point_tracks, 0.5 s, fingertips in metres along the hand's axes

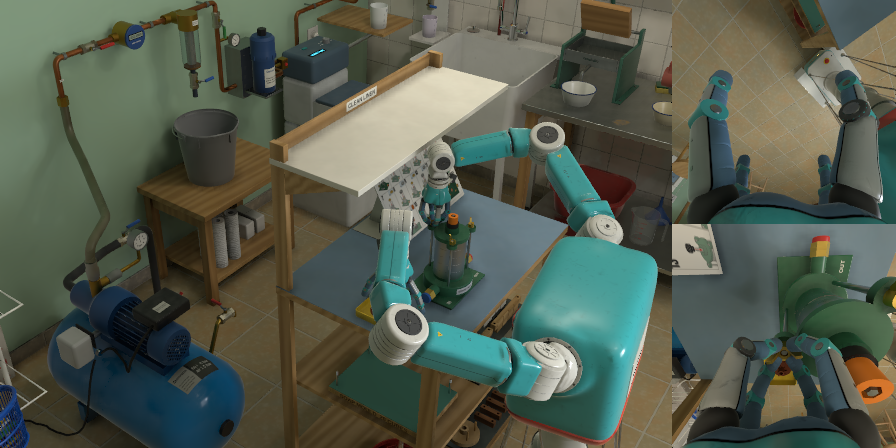R 286 -10 2349, -3 82 56, 13 56 -82, 11, tips 0 -12 122, 13 0 123, 0 12 122, -12 0 123. L 133 181 1867, 0 84 55, 47 -48 74, 126, tips 0 73 123, 73 0 123, 0 -73 123, -73 0 123. Base. Camera 1486, 0 -84 -55
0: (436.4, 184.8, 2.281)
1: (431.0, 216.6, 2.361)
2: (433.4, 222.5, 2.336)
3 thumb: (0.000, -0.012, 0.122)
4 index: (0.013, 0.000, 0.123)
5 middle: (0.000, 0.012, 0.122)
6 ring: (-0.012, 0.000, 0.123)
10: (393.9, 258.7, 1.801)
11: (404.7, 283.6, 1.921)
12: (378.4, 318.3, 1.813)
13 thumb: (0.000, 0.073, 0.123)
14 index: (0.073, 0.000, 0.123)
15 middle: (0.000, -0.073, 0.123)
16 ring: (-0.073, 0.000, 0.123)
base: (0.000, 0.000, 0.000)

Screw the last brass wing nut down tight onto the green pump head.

0: (436.9, 184.5, 2.279)
1: (433.3, 217.6, 2.354)
2: (432.1, 221.2, 2.338)
3 thumb: (0.000, -0.001, 0.116)
4 index: (-0.001, -0.002, 0.116)
5 middle: (0.001, -0.002, 0.114)
6 ring: (0.003, -0.002, 0.115)
10: (394.4, 258.7, 1.801)
11: (405.0, 283.6, 1.920)
12: (378.8, 318.3, 1.812)
